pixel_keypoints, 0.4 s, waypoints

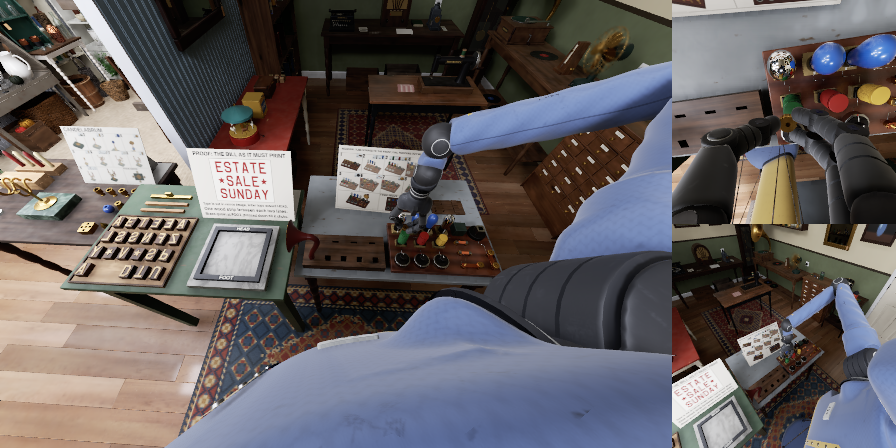R 264 6 860, 0 58 81, 97 20 -14, 12, tips 0 -16 176, 15 19 178, -15 18 178. Base. Head -20 54. Camera 876, 0 -58 -82

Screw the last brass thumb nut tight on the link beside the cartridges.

R621497460604526460609524468t500508497i500494498m500492498 B500500500
